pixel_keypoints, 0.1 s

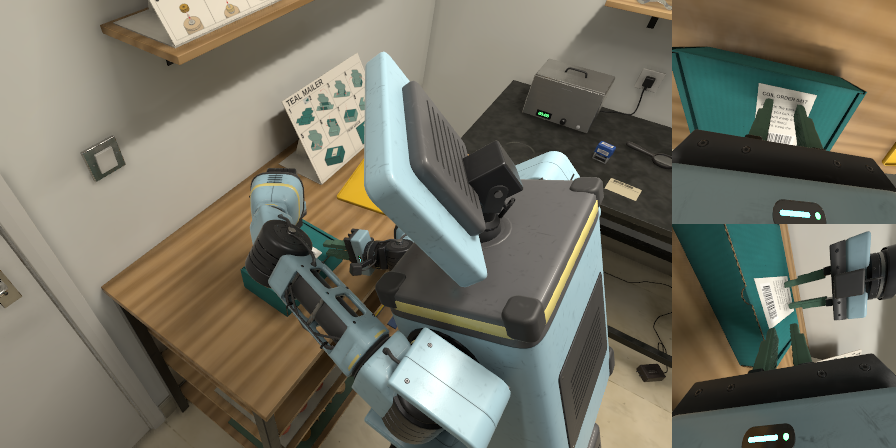R -15 63 1179, -81 -8 58, -28 -81 -51, 18. L -129 47 1219, -1 70 72, 62 -56 55, 30. Base. Camera 1802, 1 -70 -72

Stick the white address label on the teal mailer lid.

R535515505502527513496503514 L457483488466522489453539489 B500500500
